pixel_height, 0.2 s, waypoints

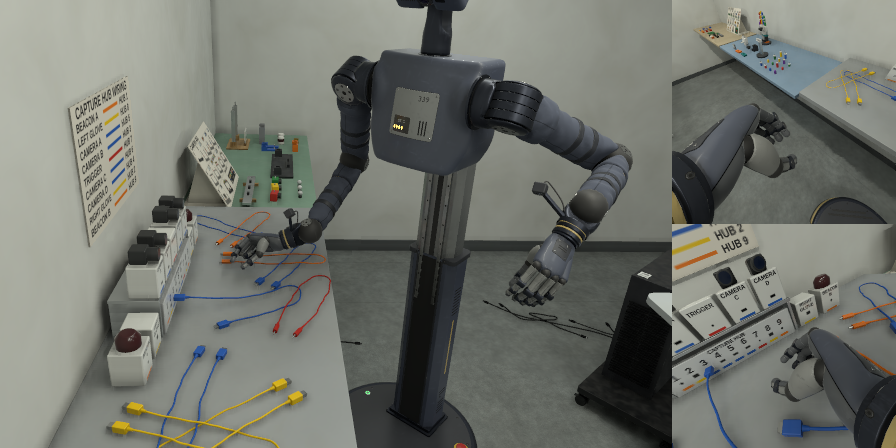R -243 721 1363, -58 52 -62, -77 -10 64, 16, tips 15 25 125, 15 69 126, 6 44 74, -10 40 66, -21 39 59. L 390 534 949, -49 85 17, 33 0 94, 30, tips 15 -24 124, 21 -69 125, 4 -69 125, -12 -70 122, -27 -72 109. Base. Camera 776, 2 40 92, 100 -5 0

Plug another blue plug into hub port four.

R250256059507486491499t500500500i500500500m500500500r500500500l500500500 L513287241t500500500i500500500m500500500r500500500l500500500 B500500500
